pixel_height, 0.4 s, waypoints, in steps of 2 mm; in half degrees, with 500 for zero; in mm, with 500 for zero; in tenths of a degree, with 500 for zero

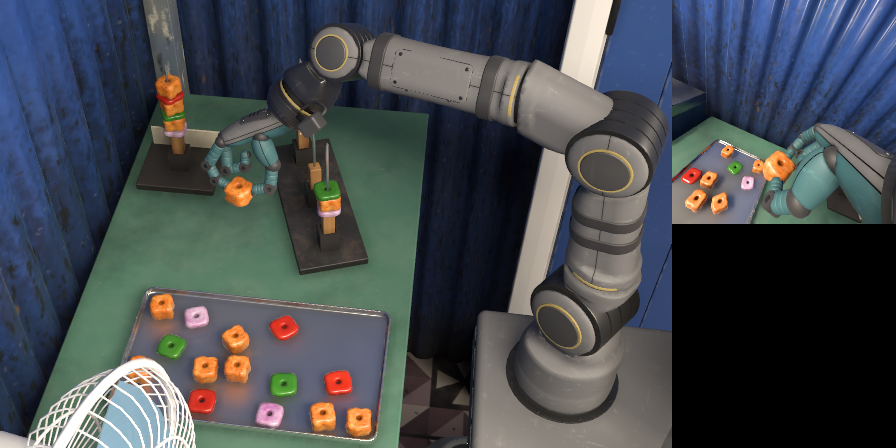R -117 817 802, -10 92 -39, -97 0 26, 15, tips 14 20 91, 14 57 92, 6 38 53. Base. Camera 1814, 0 74 68, 100 0 0

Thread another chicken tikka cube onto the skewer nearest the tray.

R278161503500459500485t500502498i500495498m500499501 B500500500
